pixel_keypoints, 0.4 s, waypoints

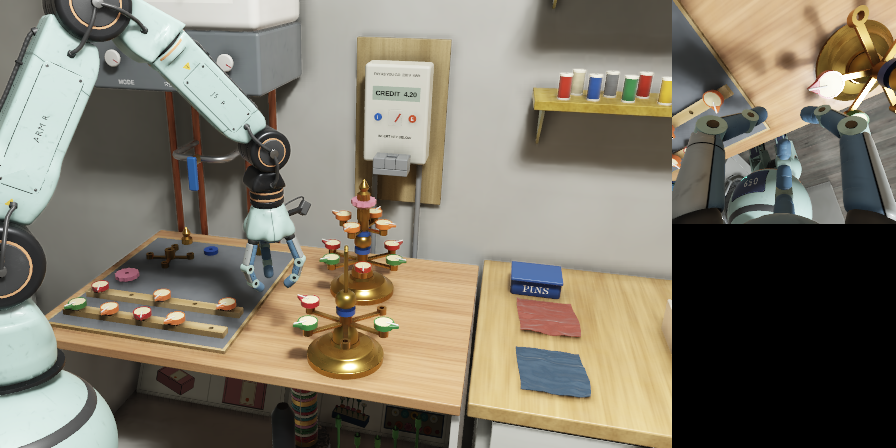R -119 101 1185, 2 92 38, 30 36 -88, 44, tips 0 -30 146, 26 15 147, -26 15 146. Base. Camera 676, 0 -93 -38

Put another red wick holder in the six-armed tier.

R351506537353583531360602539t500500500i500499500m501500500 B500500500
